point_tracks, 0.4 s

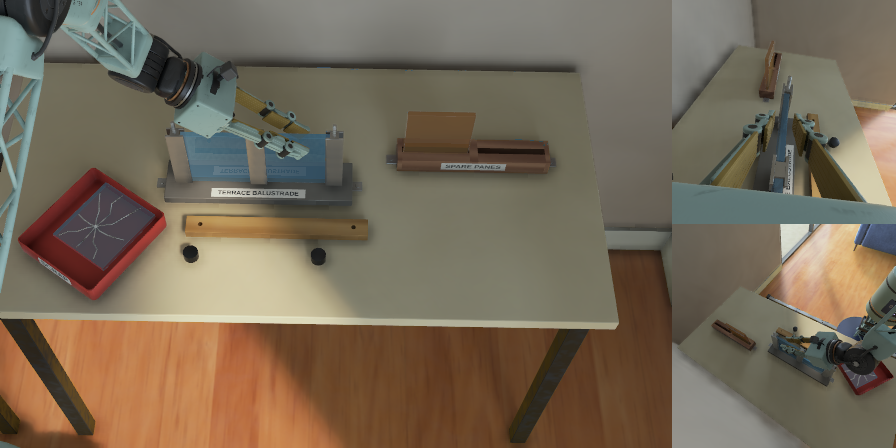R -79 -163 1801, 77 34 53, -2 85 -52, 36. Camera 1614, 1 -52 -85
0: (242.1, 112.7, 1.737)
1: (294.3, 126.4, 1.815)
2: (293.1, 150.1, 1.786)

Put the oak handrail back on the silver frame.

0: (241.5, 108.3, 1.725)
1: (294.2, 117.5, 1.811)
2: (292.5, 151.2, 1.769)
